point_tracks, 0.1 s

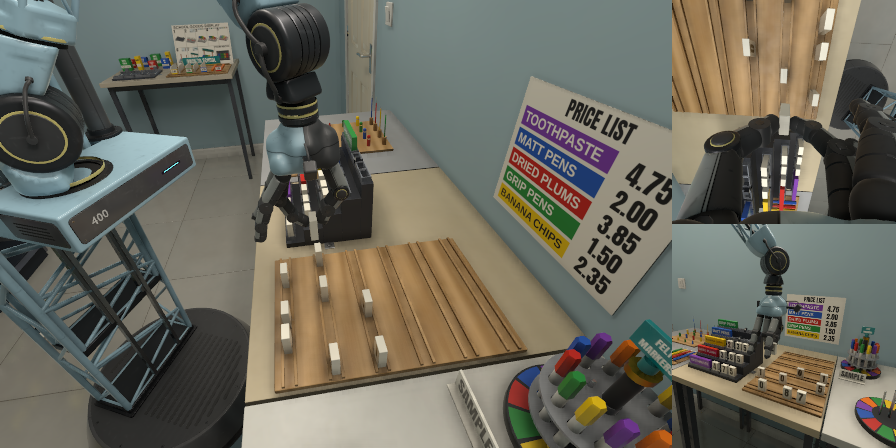R -43 -17 588, 7 79 61, -99 14 -7, 9, tips 0 -17 175, 30 94 176, 0 16 177, -30 102 174. Base. Camera 525, -3 -79 -61
0: (303.1, 153.2, 0.515)
1: (319.3, 212.7, 0.589)
2: (303.5, 214.9, 0.587)
3: (0.000, -0.017, 0.175)
4: (0.030, 0.094, 0.176)
5: (0.000, 0.016, 0.177)
6: (-0.030, 0.102, 0.174)
base: (0.000, 0.000, 0.000)

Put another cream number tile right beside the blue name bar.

0: (312.0, 135.4, 0.552)
1: (323.7, 193.6, 0.627)
2: (313.5, 195.0, 0.625)
3: (0.000, -0.009, 0.172)
4: (0.030, 0.094, 0.177)
5: (0.000, 0.002, 0.172)
6: (-0.030, 0.108, 0.170)
